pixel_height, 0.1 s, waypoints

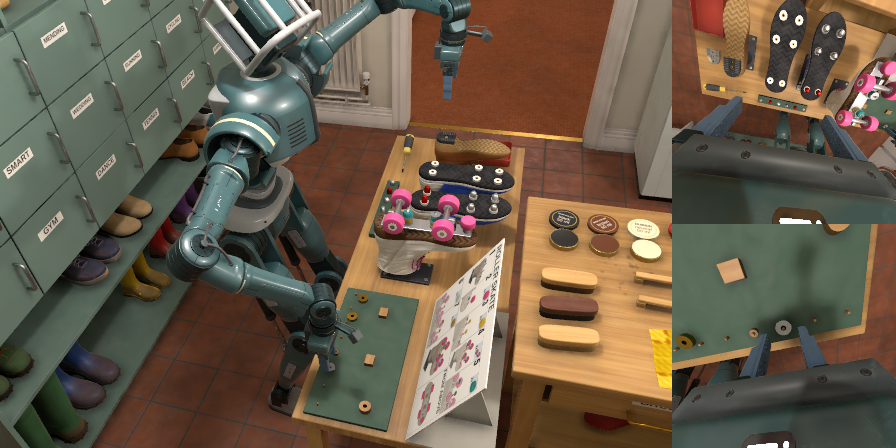R -100 1208 881, 0 100 0, -28 0 -96, 40. L 253 822 1474, 0 100 0, -27 0 -96, 110. Base. Camera 1257, -4 66 75, 100 7 0

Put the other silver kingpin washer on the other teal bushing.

R327359043500501501500 L449083435 B500500500
